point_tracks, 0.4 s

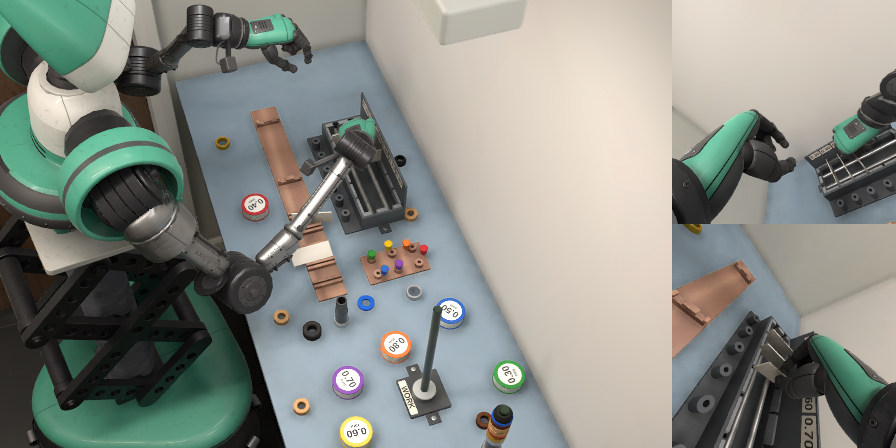R 54 -146 1933, 30 39 87, -25 -85 47, 0, tips 15 41 124, 16 54 126, 6 45 63, -10 42 56, -22 42 51. L -72 -318 1796, 43 43 79, -85 49 20, 7, tips 15 -31 125, 15 -63 126, 6 -43 74, -10 -40 66, -21 -39 60. Base. Camera 1540, 0 -60 -80
0: (344.1, 127.1, 1.829)
1: (361.5, 158.3, 1.929)
2: (359.0, 150.6, 1.938)
3: (0.015, 0.041, 0.124)
4: (0.016, 0.054, 0.126)
5: (0.006, 0.045, 0.063)
6: (-0.010, 0.042, 0.056)
7: (-0.022, 0.042, 0.051)
10: (268.5, 25.1, 1.702)
11: (292.6, 65.5, 1.799)
12: (304.2, 58.2, 1.794)
13: (0.015, -0.031, 0.125)
14: (0.015, -0.063, 0.126)
15: (0.006, -0.043, 0.074)
16: (-0.010, -0.040, 0.066)
17: (-0.021, -0.039, 0.060)
base: (0.000, 0.000, 0.000)

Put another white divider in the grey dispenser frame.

0: (344.0, 131.7, 1.840)
1: (361.3, 162.5, 1.940)
2: (358.9, 154.9, 1.949)
3: (0.016, 0.053, 0.120)
4: (0.018, 0.042, 0.122)
6: (-0.011, 0.042, 0.056)
10: (268.5, 25.1, 1.702)
11: (292.6, 65.4, 1.799)
12: (304.2, 58.2, 1.794)
14: (0.015, -0.063, 0.125)
